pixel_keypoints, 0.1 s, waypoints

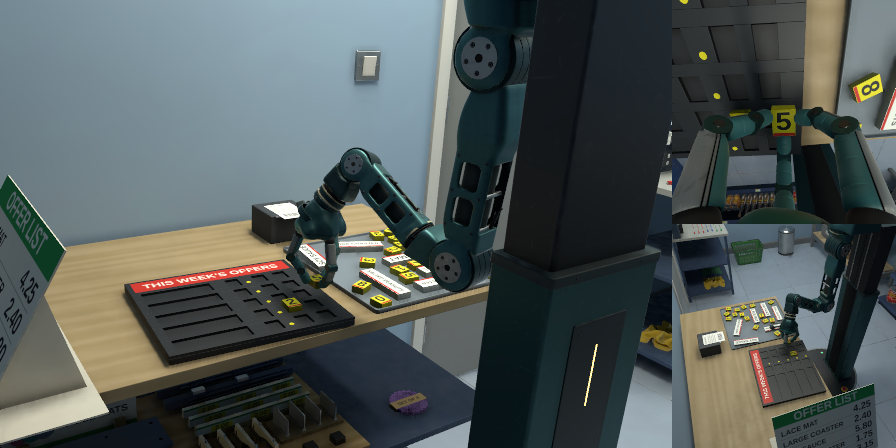R -34 107 1337, -5 95 32, 100 6 -4, 27, tips 0 -23 151, 19 11 151, -17 10 150. Base. Camera 1377, 5 -95 -32

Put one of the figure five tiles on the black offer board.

R481505488470589487487591489t500507497i493492495m502499499 B500500500
